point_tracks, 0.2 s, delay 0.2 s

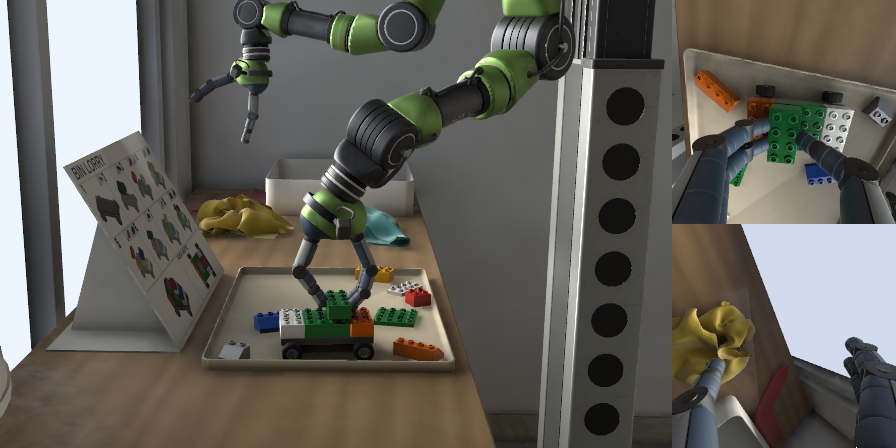R -254 -238 1986, -59 78 23, -77 -62 14, 126, tips 0 -75 146, 12 74 147, -12 74 147. L 1 102 1246, 4 97 22, -100 6 -8, 25, tips 0 20 144, 12 -22 147, -12 -21 146. Base. Camera 453, 1 -98 -22
0: (251.1, 71.6, 1.958)
1: (245.4, 135.8, 1.976)
2: (195.9, 95.7, 1.996)
3: (0.000, -0.075, 0.146)
4: (0.012, 0.074, 0.147)
5: (-0.012, 0.074, 0.147)
10: (332.5, 211.7, 1.220)
11: (319.8, 297.0, 1.244)
12: (351.9, 295.0, 1.248)
13: (0.000, 0.020, 0.144)
14: (0.012, -0.022, 0.147)
15: (-0.012, -0.021, 0.146)
base: (0.000, 0.000, 0.000)

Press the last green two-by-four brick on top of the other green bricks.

0: (251.1, 71.6, 1.958)
1: (245.4, 135.7, 1.976)
2: (195.9, 95.7, 1.996)
10: (332.6, 215.9, 1.221)
11: (325.2, 300.7, 1.246)
12: (346.8, 299.3, 1.249)
13: (0.000, -0.008, 0.131)
14: (0.012, 0.007, 0.134)
15: (-0.012, 0.006, 0.134)
